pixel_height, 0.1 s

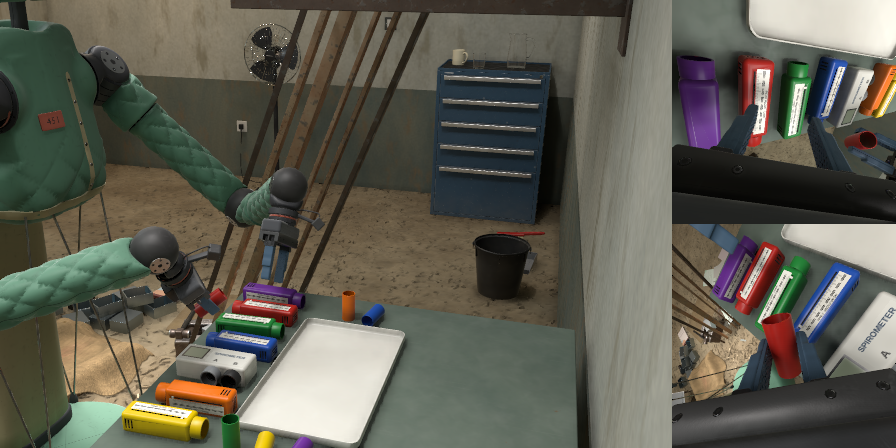R -259 655 1315, 35 77 53, 48 34 -81, 29. L -141 661 1462, -16 87 -46, -33 -49 -81, 59. Camera 776, 0 34 94, 100 0 0

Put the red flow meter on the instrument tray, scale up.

R208302121500500500471 L277279107518499497500
